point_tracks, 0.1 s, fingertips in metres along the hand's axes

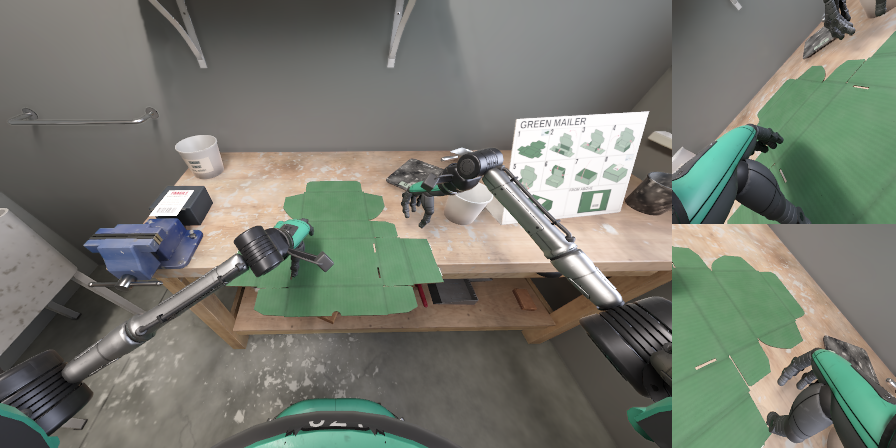R 219 -17 621, 1 79 62, -44 -55 71, 51, tips 16 19 124, 21 70 125, 4 100 126, -12 82 122, -28 84 109. L -86 69 570, -2 55 83, -24 81 -54, 96, tips 15 12 123, 21 -106 124, 4 -106 125, -13 -107 122, -28 -104 102. Base. Head 0 43. Camera 503, 0 -70 -72
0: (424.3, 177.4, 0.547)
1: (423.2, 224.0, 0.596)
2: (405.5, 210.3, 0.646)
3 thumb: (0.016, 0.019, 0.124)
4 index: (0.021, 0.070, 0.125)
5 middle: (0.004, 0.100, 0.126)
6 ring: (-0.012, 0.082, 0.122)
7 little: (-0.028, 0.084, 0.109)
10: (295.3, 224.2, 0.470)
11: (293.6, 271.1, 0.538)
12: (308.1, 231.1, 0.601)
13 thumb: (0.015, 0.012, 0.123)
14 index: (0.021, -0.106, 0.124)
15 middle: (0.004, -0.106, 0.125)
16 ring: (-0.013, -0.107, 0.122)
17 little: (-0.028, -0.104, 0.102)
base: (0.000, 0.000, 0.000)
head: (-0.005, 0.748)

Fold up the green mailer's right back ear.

0: (422.2, 171.7, 0.556)
1: (422.2, 217.8, 0.605)
2: (403.5, 206.0, 0.652)
3 thumb: (0.015, 0.019, 0.124)
4 index: (0.021, 0.074, 0.125)
5 middle: (0.004, 0.091, 0.125)
6 ring: (-0.012, 0.076, 0.122)
7 little: (-0.028, 0.078, 0.109)
10: (299.6, 229.8, 0.475)
11: (298.5, 274.5, 0.547)
12: (313.3, 234.4, 0.606)
14 index: (0.021, -0.105, 0.124)
15 middle: (0.004, -0.106, 0.126)
